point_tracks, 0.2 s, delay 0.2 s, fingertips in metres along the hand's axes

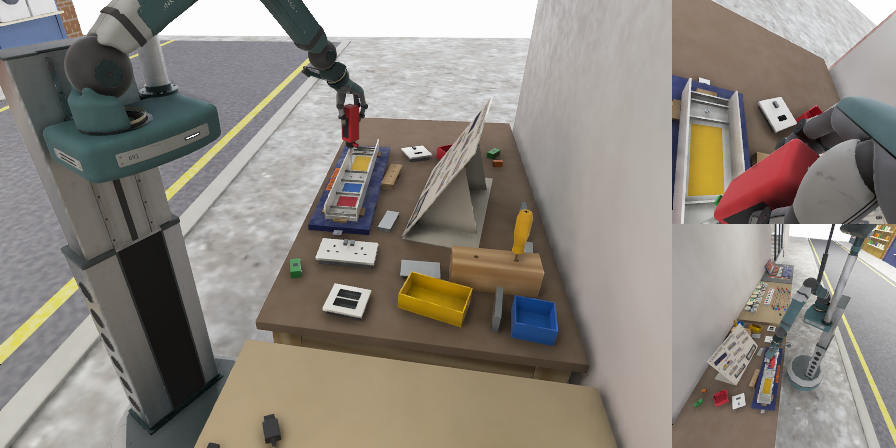R 44 -317 1360, 1 84 54, 76 -36 54, 35, tips 14 20 124, 24 70 126, 6 71 126. Base. Camera 688, -3 -84 -54
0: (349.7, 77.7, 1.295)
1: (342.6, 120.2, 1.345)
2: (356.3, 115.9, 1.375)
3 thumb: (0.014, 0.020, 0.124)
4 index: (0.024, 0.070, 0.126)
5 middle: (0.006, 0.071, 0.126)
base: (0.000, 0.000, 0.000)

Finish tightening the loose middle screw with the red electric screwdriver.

0: (349.9, 81.1, 1.299)
1: (345.0, 122.7, 1.355)
2: (354.8, 119.4, 1.376)
3 thumb: (0.021, 0.061, 0.108)
4 index: (0.022, 0.049, 0.119)
5 middle: (0.005, 0.051, 0.117)
